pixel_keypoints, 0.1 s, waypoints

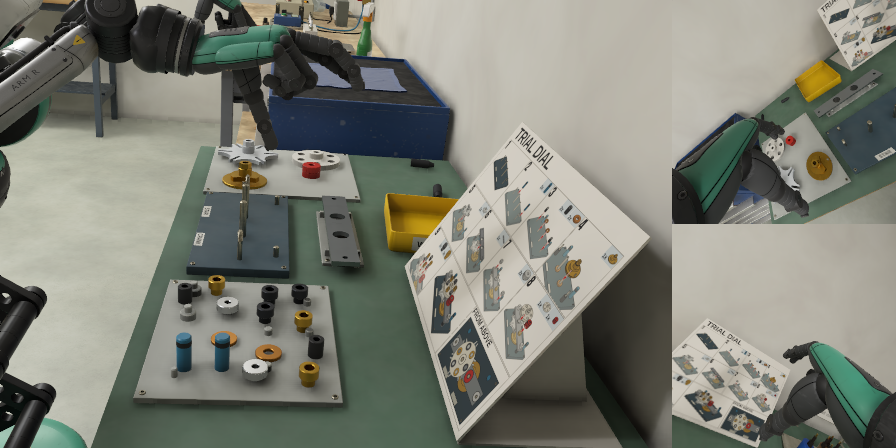R -28 -127 751, 60 71 37, 80 -54 -25, 96, tips 15 -12 123, 24 105 124, 6 106 125, -10 40 67, -21 39 60. L -220 -334 1295, -9 91 40, -99 -4 -11, 96, tips 15 12 123, 23 -106 124, 6 -106 125, -10 -40 67, -21 -39 60. Base. Camera 505, 9 -91 -40

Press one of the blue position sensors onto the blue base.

R407247495408420505502370503t500500500m499500500r500499501l500500501 L386143500t500500500i500500500m500500500r500501501l500499500 B500500500
